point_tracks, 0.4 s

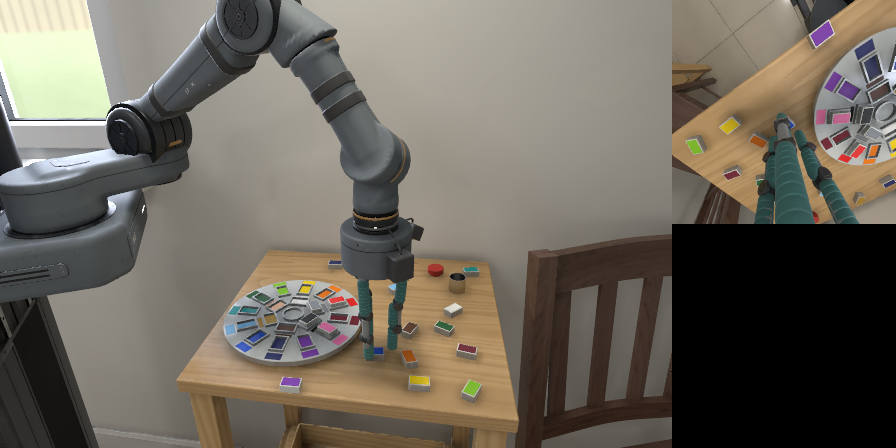R 63 183 734, 4 91 41, -100 2 5, 33. Base. Camera 500, -4 -91 -41
0: (375.0, 273.4, 0.686)
1: (392.5, 339.9, 0.733)
2: (358.3, 340.1, 0.736)
base: (0.000, 0.000, 0.000)

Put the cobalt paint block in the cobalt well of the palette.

0: (375.5, 280.8, 0.691)
1: (388.7, 346.5, 0.738)
2: (363.0, 346.6, 0.741)
